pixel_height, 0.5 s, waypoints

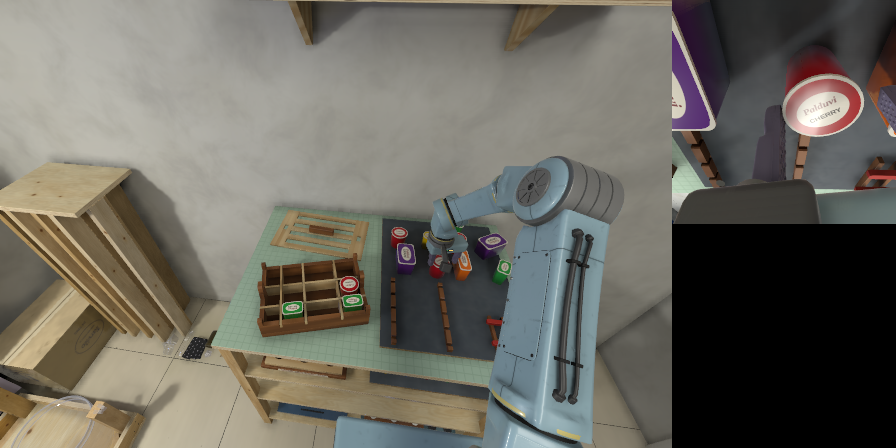R 290 667 557, 0 100 0, 99 0 12, 64. Camera 739, 0 68 73, 100 0 0

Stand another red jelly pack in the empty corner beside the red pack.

R432260072500500500485
